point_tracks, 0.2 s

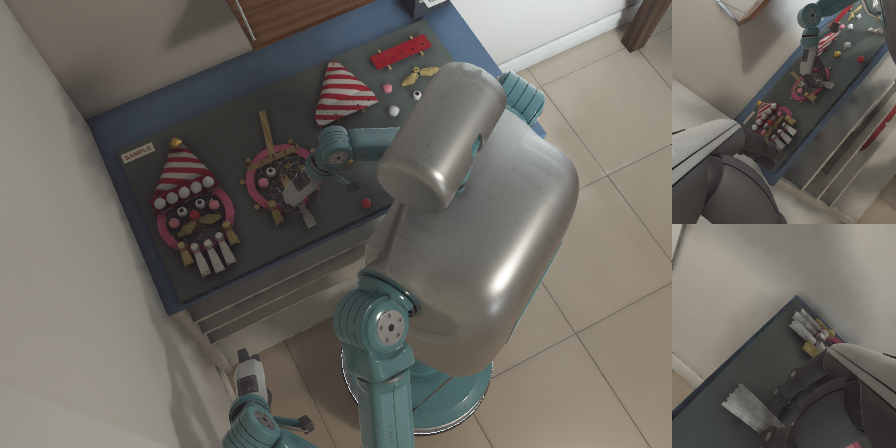R -82 -38 1653, 3 39 92, -90 42 -14, 11, tips 16 31 125, 24 58 126, 6 57 125. L -140 304 1257, 2 39 92, 29 88 -38, 96, tips 15 12 123, 21 -106 124, 4 -106 125. Base. Camera 1553, -2 -39 -92
0: (296.9, 185.5, 1.543)
1: (307.0, 204.6, 1.655)
2: (295.3, 210.0, 1.651)
3: (0.016, 0.031, 0.125)
4: (0.024, 0.058, 0.126)
5: (0.006, 0.057, 0.125)
10: (249.7, 375.8, 1.147)
11: (266.7, 419.2, 1.235)
12: (251.0, 358.1, 1.280)
13: (0.015, 0.012, 0.123)
14: (0.021, -0.106, 0.124)
15: (0.004, -0.106, 0.125)
base: (0.000, 0.000, 0.000)

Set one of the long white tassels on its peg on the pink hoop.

0: (297.1, 186.3, 1.546)
1: (304.8, 206.4, 1.657)
2: (297.3, 209.8, 1.655)
3: (0.017, 0.042, 0.122)
4: (0.023, 0.053, 0.124)
5: (0.006, 0.052, 0.123)
10: (249.9, 375.8, 1.147)
11: (266.8, 419.2, 1.235)
12: (251.1, 358.0, 1.280)
